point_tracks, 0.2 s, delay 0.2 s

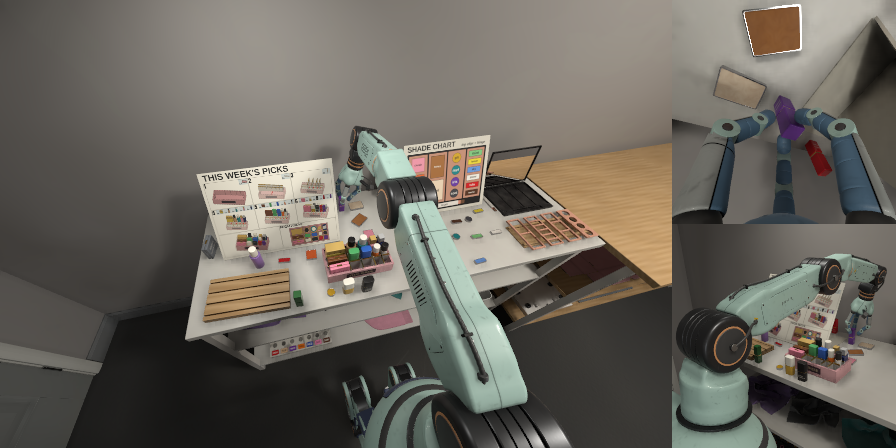R 33 -106 902, -22 67 71, -94 3 -33, 28, tips 0 -20 148, 20 11 149, -20 11 149. Base. Camera 693, 0 -64 -77
0: (351.4, 171.9, 0.817)
1: (348.8, 196.7, 0.910)
2: (337.7, 196.6, 0.894)
3: (0.000, -0.020, 0.148)
4: (0.020, 0.011, 0.149)
5: (-0.020, 0.011, 0.149)
base: (0.000, 0.000, 0.000)

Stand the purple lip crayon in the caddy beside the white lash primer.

0: (351.4, 171.9, 0.817)
1: (346.2, 196.7, 0.906)
2: (340.3, 196.7, 0.898)
3: (0.000, -0.014, 0.146)
4: (0.015, 0.009, 0.148)
5: (-0.016, 0.009, 0.148)
